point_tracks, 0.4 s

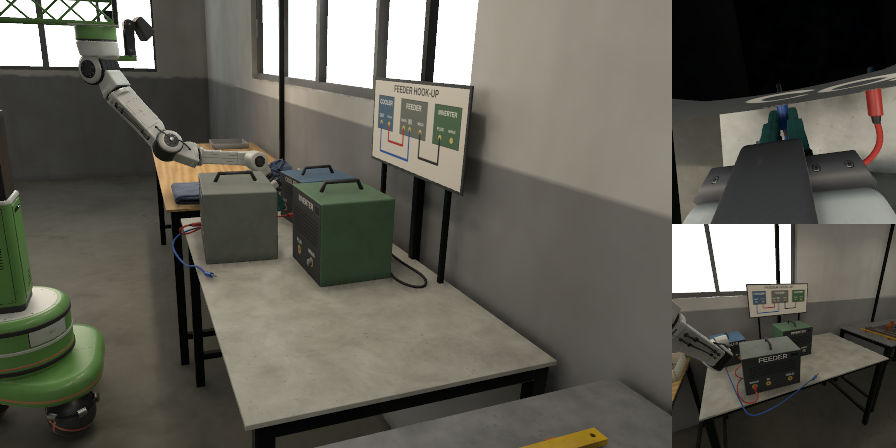R -235 -77 2235, 39 80 47, 46 27 -84, 14. Base. Camera 655, 3 -96 -29
0: (266.6, 181.0, 2.179)
1: (277.8, 203.7, 2.249)
2: (280.8, 205.7, 2.220)
base: (0.000, 0.000, 0.000)

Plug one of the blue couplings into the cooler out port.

0: (266.6, 180.9, 2.179)
1: (277.3, 203.2, 2.254)
2: (281.4, 205.9, 2.215)
